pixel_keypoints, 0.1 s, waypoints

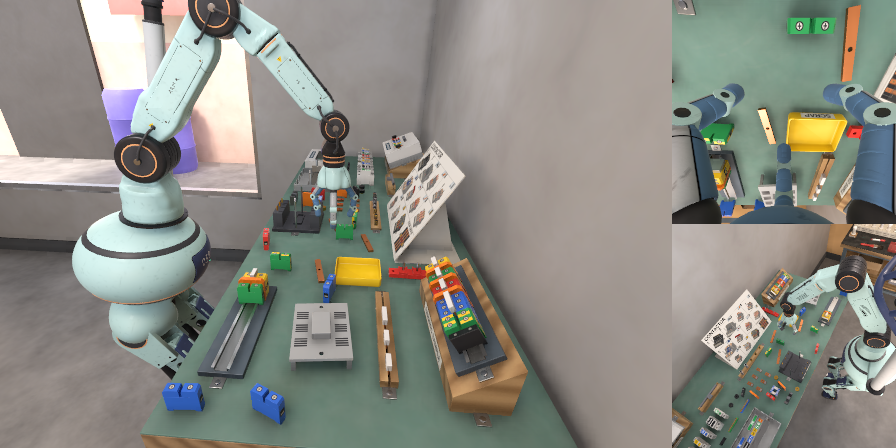R -6 -23 939, 0 90 43, 85 22 -47, 90, tips 0 -53 147, 45 26 146, -46 27 146. Base. Camera 1328, 1 -90 -44

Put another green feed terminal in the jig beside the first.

R503426550488479548522489540t500500500i500500500m500500500 B500500500
